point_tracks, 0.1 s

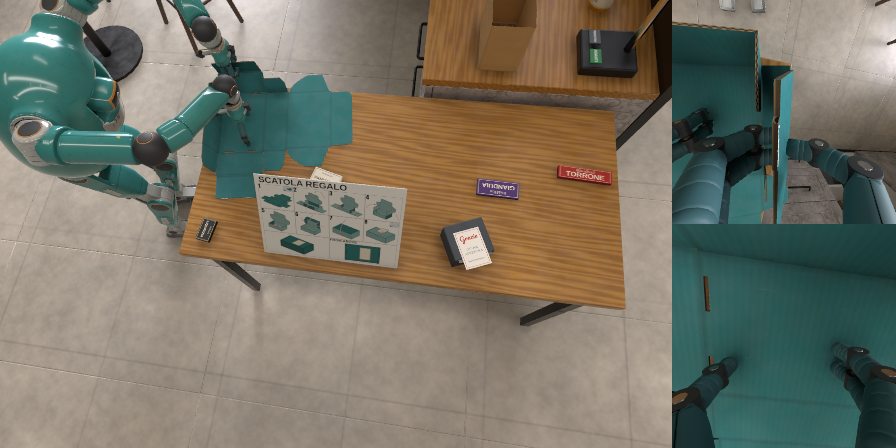R -315 -336 1578, 8 32 94, -18 -93 33, 102, tips 0 -60 145, 12 59 146, -12 59 146. L -348 -533 1554, 17 17 97, 0 -99 17, 0, tips 0 10 127, 12 -6 130, -12 -6 130. Base. Camera 1364, -8 -33 -94
0: (234.9, 107.4, 1.465)
1: (246.8, 141.9, 1.558)
2: (243.0, 112.1, 1.599)
3: (0.000, -0.060, 0.145)
4: (0.012, 0.059, 0.146)
5: (-0.012, 0.059, 0.146)
10: (219.4, 49.3, 1.437)
11: (234.1, 65.5, 1.556)
12: (233.9, 70.9, 1.552)
13: (0.000, 0.010, 0.127)
14: (0.012, -0.006, 0.130)
15: (-0.012, -0.006, 0.130)
base: (0.000, 0.000, 0.000)

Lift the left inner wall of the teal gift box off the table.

0: (236.1, 110.2, 1.479)
1: (247.3, 142.7, 1.573)
2: (243.8, 116.9, 1.610)
3: (0.000, -0.056, 0.146)
4: (0.012, 0.056, 0.147)
5: (-0.012, 0.056, 0.147)
10: (218.9, 55.9, 1.432)
11: (233.4, 71.1, 1.550)
12: (233.2, 76.6, 1.547)
13: (0.000, 0.000, 0.123)
14: (0.012, 0.006, 0.122)
15: (-0.012, 0.008, 0.118)
